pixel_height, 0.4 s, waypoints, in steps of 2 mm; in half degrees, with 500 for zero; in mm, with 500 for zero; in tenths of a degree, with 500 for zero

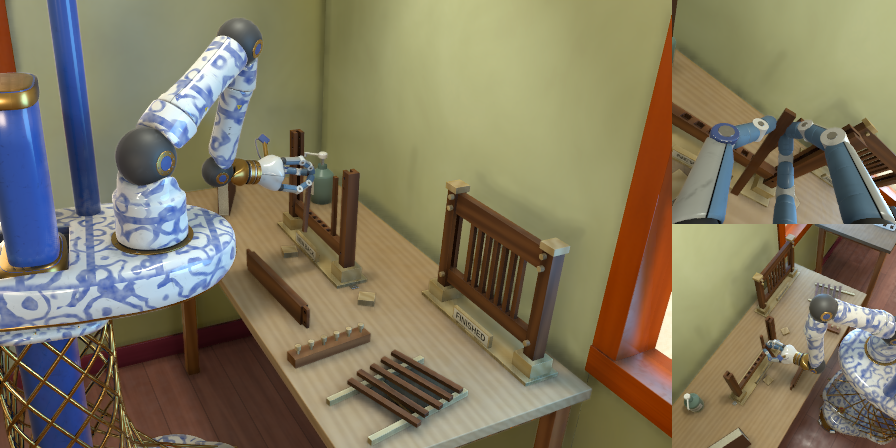R -44 675 1673, 85 19 49, 52 -17 -84, 9, tips 0 -18 147, 6 7 144, -7 7 144. Base. Camera 1635, 2 44 90, 100 -4 0

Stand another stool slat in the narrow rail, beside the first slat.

R325170481521499490491t500510496i495494497m505495497 B500500500
